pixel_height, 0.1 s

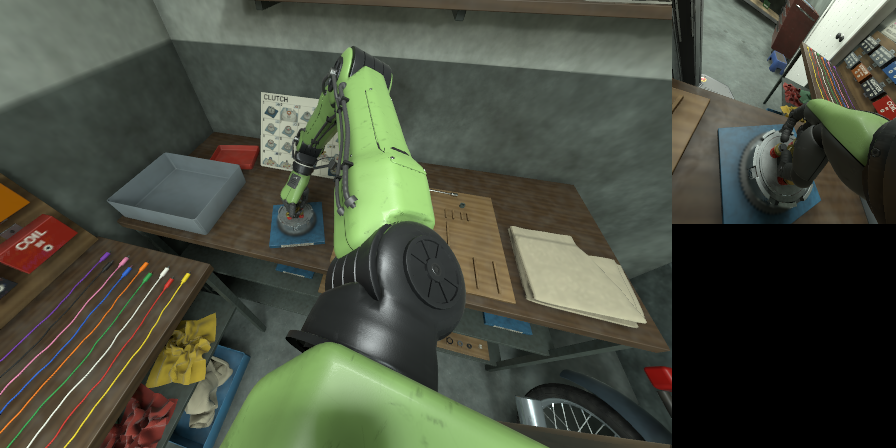R -121 568 496, 0 100 4, -58 4 -82, 3, tips 14 34 106, 23 60 108, 7 44 70, -10 41 62. Base. Head -66 52. Camera 663, 0 79 61, 100 0 0

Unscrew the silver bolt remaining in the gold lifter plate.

R299210095500500500501t505499500i495501500m500500500r500500500 B500500500
